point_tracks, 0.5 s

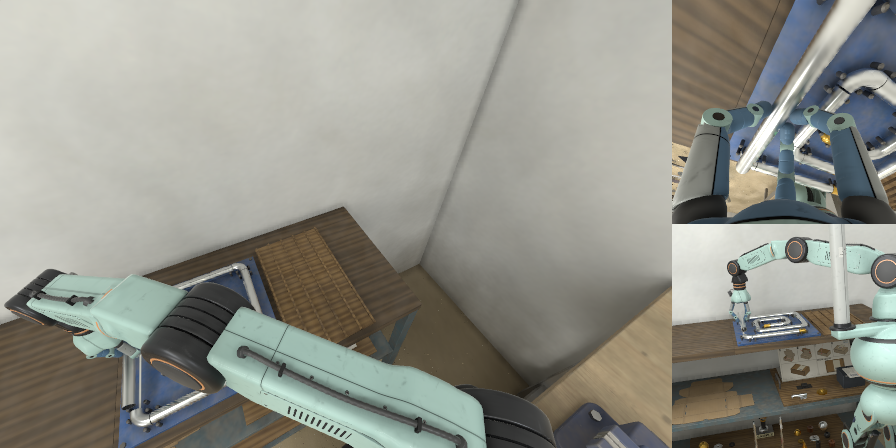R -494 298 634, -2 68 73, 89 -33 33, 20, tips 0 -24 146, 10 11 143, -10 11 143. Base. Camera 1528, 0 -70 -71
0: (97.9, 326.8, 0.547)
1: (120.2, 350.6, 0.628)
2: (139.1, 342.7, 0.641)
3: (0.000, -0.024, 0.146)
4: (0.010, 0.011, 0.143)
5: (-0.010, 0.011, 0.143)
base: (0.000, 0.000, 0.000)

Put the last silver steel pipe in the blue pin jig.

0: (99.9, 329.0, 0.552)
1: (125.6, 350.4, 0.636)
2: (137.3, 345.4, 0.644)
3: (0.000, -0.012, 0.141)
4: (0.006, 0.003, 0.138)
5: (-0.006, 0.003, 0.138)
